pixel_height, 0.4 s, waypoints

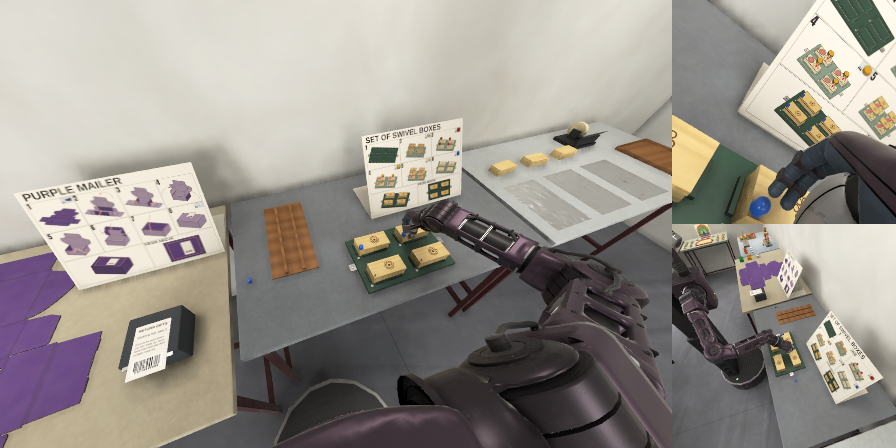R 233 566 457, 0 100 0, -8 0 100, 21, tips 12 23 104, 20 57 106, 6 56 105, -8 33 56, -18 33 50. Base. Camera 645, 0 75 66, 100 0 0

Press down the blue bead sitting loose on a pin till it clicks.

R404231065500500500499t500501500i500499499m500500500r500500500l500500500 B500500500
